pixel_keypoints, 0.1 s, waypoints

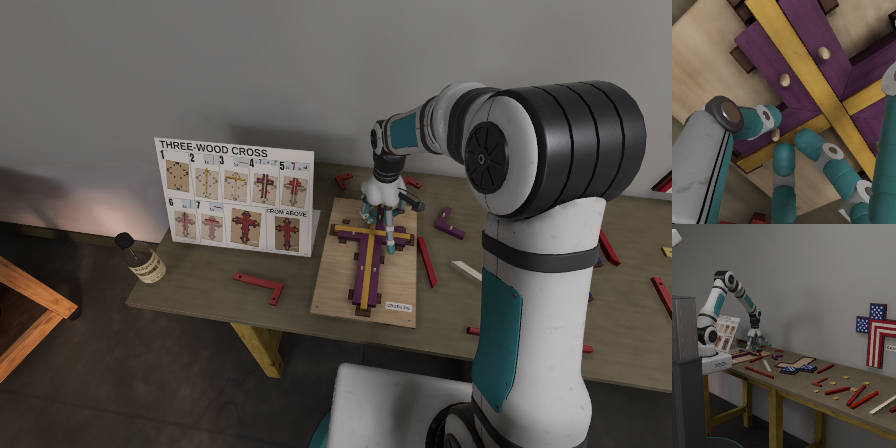R 113 -19 850, 0 62 79, -99 -12 10, 18, tips 0 -17 147, 108 -35 134, 10 13 146, -10 14 146, -113 -36 129. Base. Camera 705, 0 -61 -80

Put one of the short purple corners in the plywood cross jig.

R554424466556477470539475471t500500500i504499496m501500500r499500501l500500500 B500500500
